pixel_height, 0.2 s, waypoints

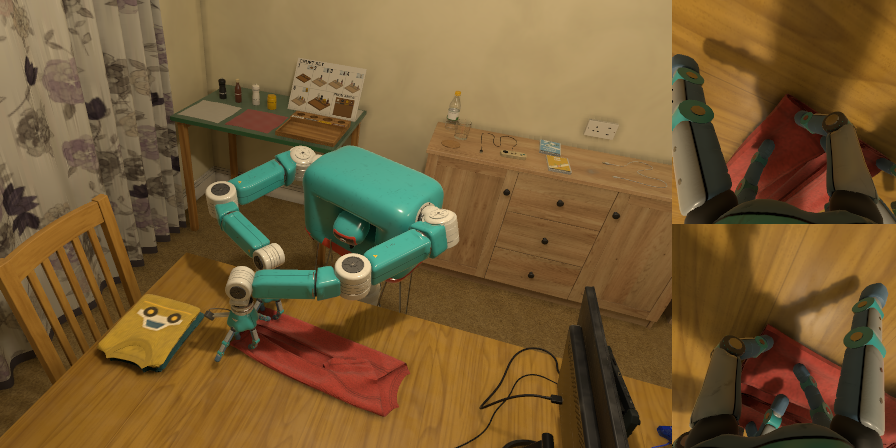R -130 1038 1024, -1 100 1, 80 1 -60, 36, tips 0 -25 123, 92 0 112, 0 24 123, -96 0 109. L -185 1033 902, 1 100 -1, -80 1 60, 36, tips 0 25 123, 96 0 108, 0 -25 123, -97 0 108. Base. Camera 1056, 4 56 83, 100 -7 0

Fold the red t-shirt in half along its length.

R268311016500500500499t500500500i504500496m500501500r500500499 L243340020500500500500t500500500i500500500m500500500r500500500
